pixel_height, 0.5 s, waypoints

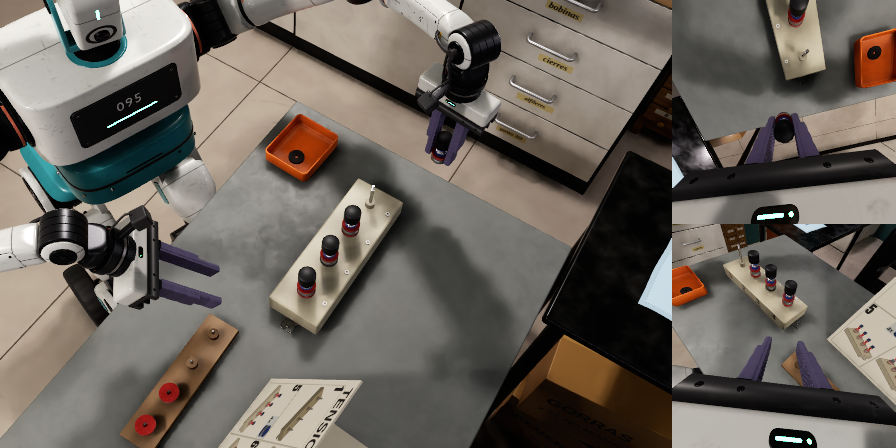R -138 1029 489, 69 72 8, 14 -2 -99, 46. L 250 991 746, 0 100 0, -78 0 62, 29. Base. Camera 1135, 5 86 51, 100 -6 0

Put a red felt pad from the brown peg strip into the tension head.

R159377102502531492500 L440150145500500500471 B500500500
